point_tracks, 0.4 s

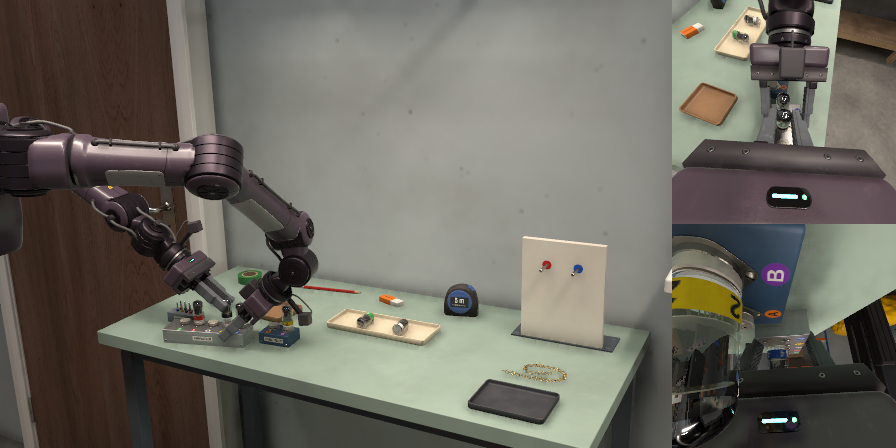R -216 216 1621, -69 63 37, -25 26 -93, 59. L -232 162 1619, 76 65 -9, -33 26 -91, 20. Camera 1489, -5 -96 -26
0: (268.5, 292.6, 1.577)
1: (237.8, 319.9, 1.658)
2: (223.3, 334.8, 1.584)
10: (180.5, 263.3, 1.630)
11: (218.7, 304.6, 1.600)
12: (227.7, 297.7, 1.637)

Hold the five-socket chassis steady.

0: (268.5, 292.6, 1.577)
1: (236.9, 320.8, 1.653)
2: (224.2, 333.8, 1.588)
10: (180.5, 267.9, 1.632)
11: (221.0, 307.4, 1.612)
12: (225.4, 304.0, 1.630)
